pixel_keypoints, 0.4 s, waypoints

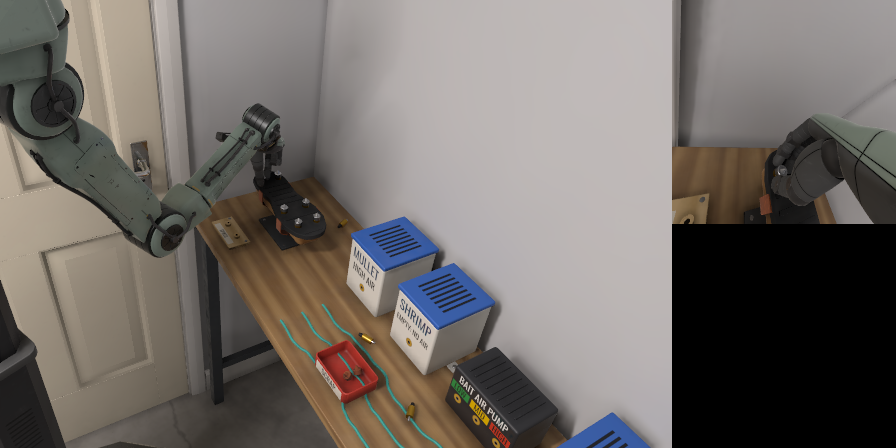R -198 -127 1583, -9 78 62, 9 -61 79, 13, tips 19 39 149, 32 71 150, 8 71 149, -13 52 67. Base. Camera 1014, 9 -78 -62

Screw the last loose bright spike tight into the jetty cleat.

R427369501428435499424422502t500495500i500505500m500505500r500500500 B500500500
